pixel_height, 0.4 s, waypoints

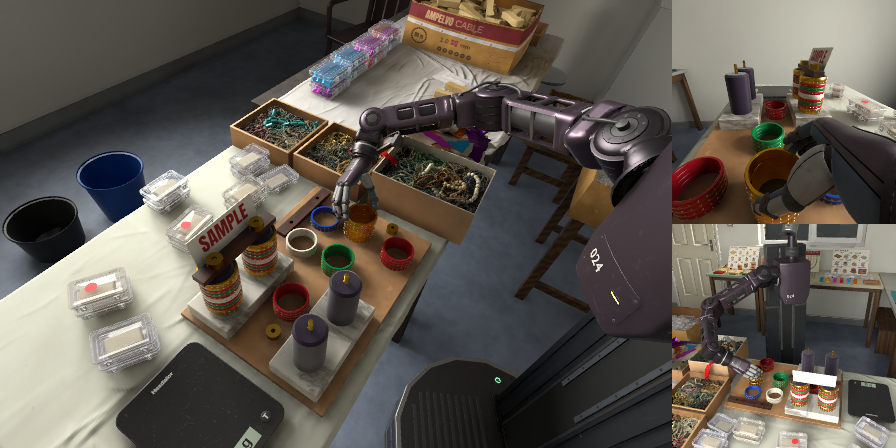R 103 613 613, 30 76 -57, -84 -8 -54, 66, tips 15 2 105, 18 85 105, 3 77 105, -10 85 102, -24 85 88. Base. Camera 693, 6 73 68, 100 -8 0

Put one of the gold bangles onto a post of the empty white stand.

R349216178500488500485t500510500i500500500m501490499r500500500l500500500 B500500500
